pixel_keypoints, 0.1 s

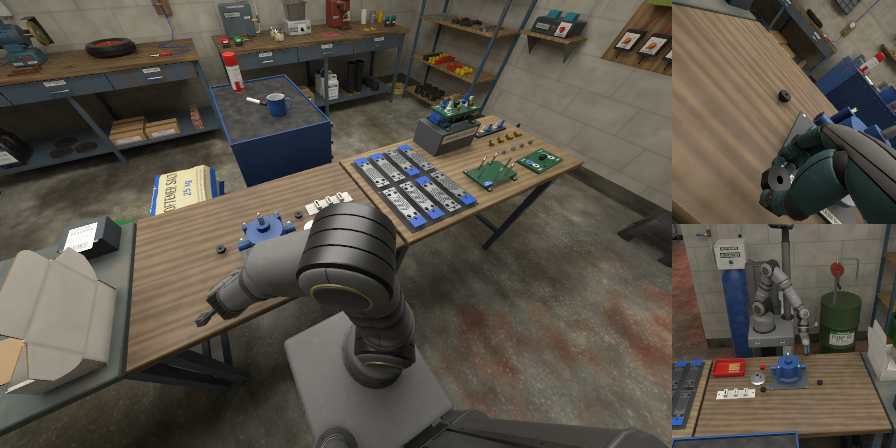R -256 187 628, 0 63 78, -41 -71 57, 23, tips 13 22 104, 20 57 105, 5 58 105. Base. Camera 660, 0 -63 -78

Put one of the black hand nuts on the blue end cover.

R386543491405582501400571484t500510498i499497499m500495498 B500500500
